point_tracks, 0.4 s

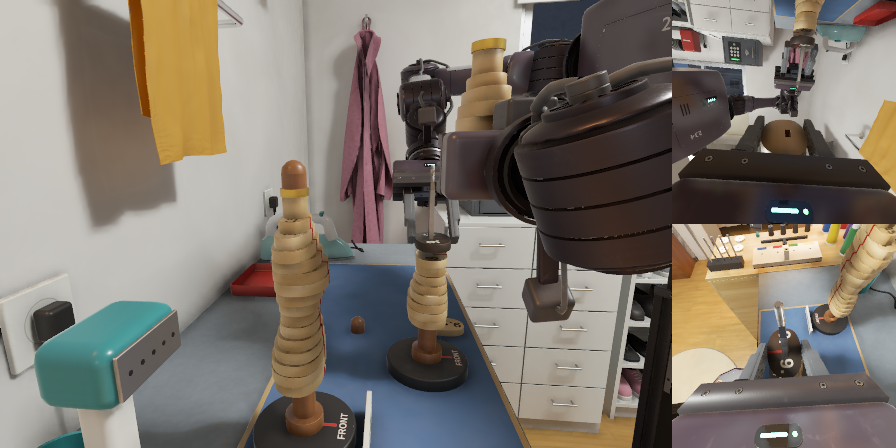R 137 13 529, -8 84 -54, -99 -1 14, 48. L 145 -65 367, 11 -22 97, -99 0 11, 55. Base. Camera 350, -2 -98 -21
0: (427.1, 167.8, 0.593)
1: (456.2, 232.5, 0.524)
2: (407.2, 232.0, 0.534)
10: (531.6, 165.0, 0.251)
11: (443.4, 157.4, 0.371)
12: (522.5, 156.1, 0.363)
base: (0.000, 0.000, 0.000)

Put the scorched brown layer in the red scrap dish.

0: (428.8, 132.9, 0.582)
1: (455.2, 194.3, 0.514)
2: (412.3, 194.5, 0.522)
10: (532.5, 164.7, 0.251)
11: (449.0, 157.0, 0.371)
12: (517.9, 156.0, 0.363)
